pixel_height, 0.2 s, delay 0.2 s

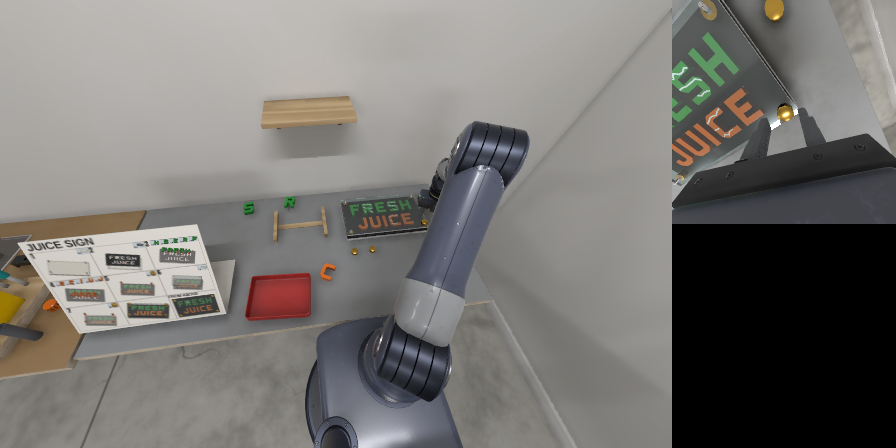R 351 669 552, 0 100 0, 98 0 -19, 42. Base. Head -8 52. Camera 749, 0 79 61, 100 0 0

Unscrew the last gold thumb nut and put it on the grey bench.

R425218071500500499494 E500500
